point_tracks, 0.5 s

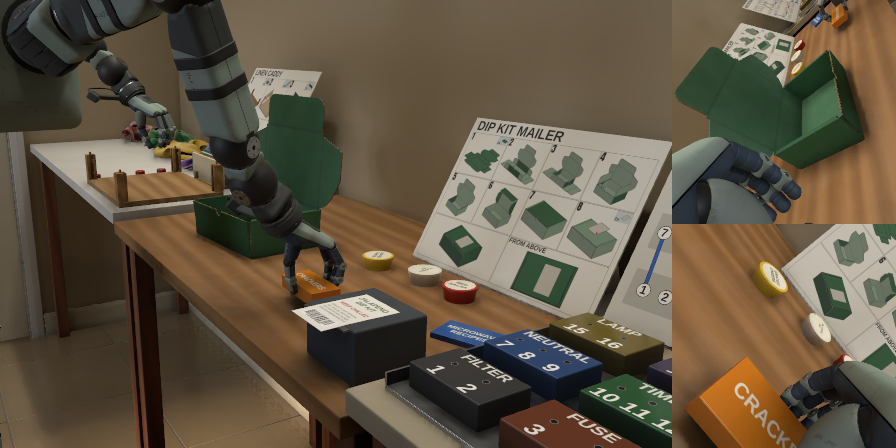R -39 95 1087, 0 97 25, 87 -13 48, 44, tips 13 10 104, 17 67 105, 4 67 105, -11 67 102. L -420 -188 1608, 12 97 20, -91 3 41, 20, tips 13 -23 104, 17 -55 105, 3 -56 106, -11 -56 102. Base. Camera 1198, 0 -97 -25
0: (308.9, 208.9, 1.057)
1: (291.8, 286.6, 1.072)
2: (327.8, 279.5, 1.103)
3: (0.013, 0.010, 0.104)
4: (0.017, 0.067, 0.105)
5: (0.004, 0.067, 0.105)
6: (-0.011, 0.067, 0.102)
10: (145.7, 90.3, 1.584)
11: (147.8, 143.0, 1.616)
12: (161.5, 141.7, 1.600)
13: (0.013, -0.023, 0.104)
14: (0.017, -0.055, 0.105)
15: (0.003, -0.056, 0.106)
16: (-0.011, -0.056, 0.102)
base: (0.000, 0.000, 0.000)

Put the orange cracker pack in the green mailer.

0: (308.6, 180.3, 1.046)
1: (295.5, 258.4, 1.064)
2: (323.6, 253.5, 1.088)
3: (0.013, 0.031, 0.100)
4: (0.017, 0.055, 0.103)
5: (0.004, 0.061, 0.104)
6: (-0.011, 0.064, 0.101)
10: (145.5, 90.3, 1.585)
11: (147.6, 143.0, 1.617)
12: (161.3, 141.7, 1.601)
13: (0.013, -0.023, 0.105)
